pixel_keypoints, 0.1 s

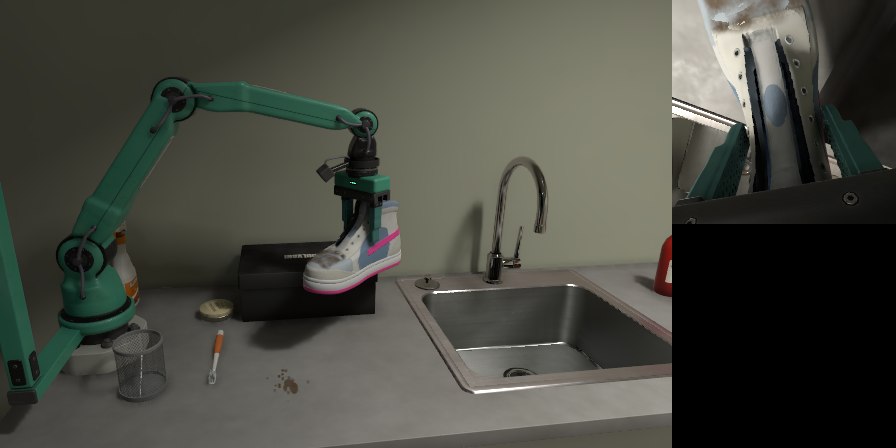R 51 16 976, 0 95 30, -70 -21 68, 60. Camera 542, 0 -95 -30

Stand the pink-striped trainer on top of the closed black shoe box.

R508416552517505550499493549
